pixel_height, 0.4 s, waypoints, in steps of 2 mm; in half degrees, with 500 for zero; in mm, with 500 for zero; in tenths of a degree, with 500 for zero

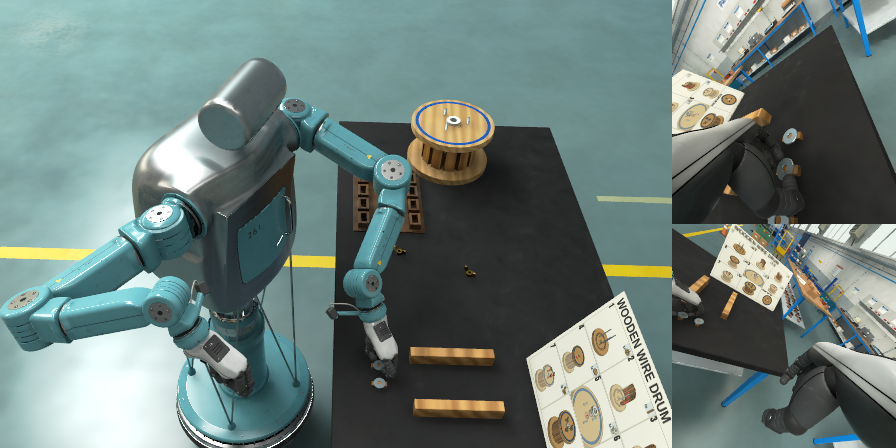R -170 1053 651, 1 100 0, 85 0 -52, 26, tips 16 18 124, 15 75 125, 6 43 74. L 135 1304 862, 0 100 0, -57 0 82, 14, tips 17 -26 107, 17 -66 108, 6 -43 74. Base. Camera 2157, 2 69 72, 100 -2 0

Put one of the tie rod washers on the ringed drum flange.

R231384552500500500499t500500500i500500500m500500500 L378366427500500500497t500498499i500505498m500500498
